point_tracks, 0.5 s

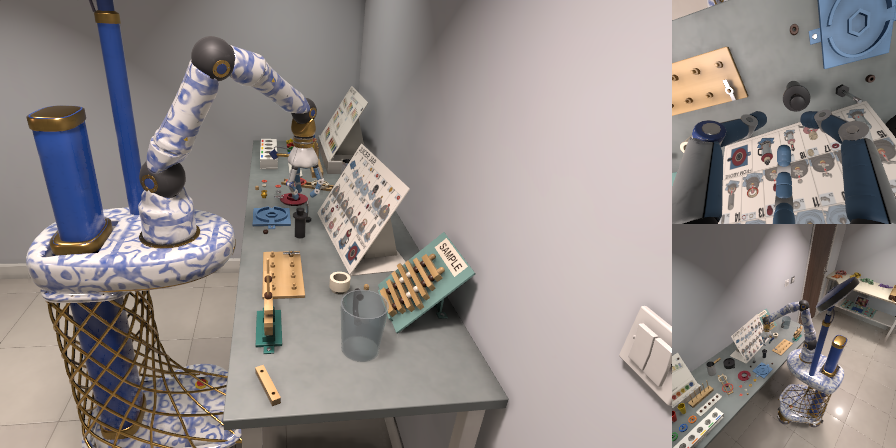R -104 -99 1368, -5 90 44, 59 -33 74, 45, tips 0 -31 146, 26 15 146, -26 15 146. Base. Camera 701, 5 -89 -45
0: (302.2, 154.1, 1.315)
1: (294.7, 194.1, 1.344)
2: (308.2, 188.3, 1.392)
3: (0.000, -0.031, 0.146)
4: (0.026, 0.015, 0.146)
5: (-0.026, 0.015, 0.146)
base: (0.000, 0.000, 0.000)

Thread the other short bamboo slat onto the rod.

0: (302.2, 154.1, 1.314)
1: (294.7, 194.2, 1.343)
2: (308.3, 188.3, 1.391)
base: (0.002, 0.123, -0.001)
